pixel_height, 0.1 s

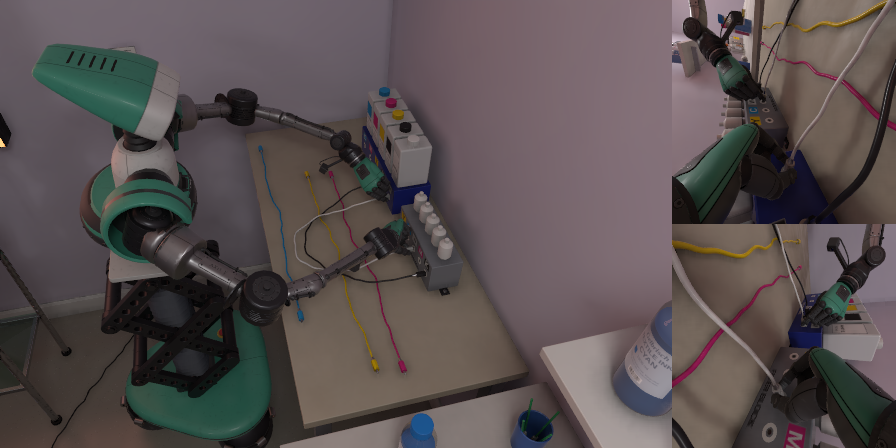R 193 1086 1010, 66 73 15, -23 1 97, 2, tips 18 35 124, 16 57 126, 7 45 62, -11 43 56, -22 42 51. L 145 1087 1234, 64 75 14, -20 -1 98, 1, tips 19 -36 124, 16 -59 126, 7 -45 63, -10 -43 56, -22 -42 51. Base. Camera 1138, 0 70 71, 100 1 0

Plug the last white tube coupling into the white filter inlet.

R410247051500501499498t501528488i506471486m500500500r500500500l500500500 L385194050500499499499t500473488i507532484m500500501r500500500l501501501 B500500500
